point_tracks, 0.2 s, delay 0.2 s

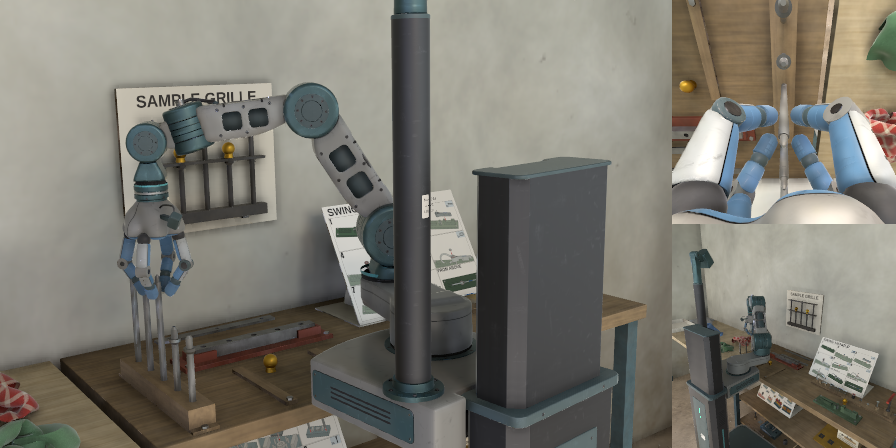R -322 112 1484, 2 98 19, -98 -1 18, 30, tips 0 -22 158, 23 0 158, 0 26 157, -24 0 157. Base. Camera 600, -2 -98 -19
0: (152.3, 220.0, 1.461)
1: (169.6, 285.6, 1.479)
2: (143.8, 285.0, 1.488)
3: (0.000, -0.022, 0.158)
4: (0.023, 0.000, 0.158)
5: (0.000, 0.026, 0.157)
6: (-0.024, 0.000, 0.157)
base: (0.000, 0.000, 0.000)

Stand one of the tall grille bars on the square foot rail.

0: (152.3, 220.0, 1.461)
1: (166.1, 285.6, 1.480)
2: (147.2, 285.1, 1.487)
3: (0.000, -0.014, 0.158)
4: (0.015, 0.000, 0.158)
5: (0.000, 0.020, 0.157)
6: (-0.016, 0.000, 0.157)
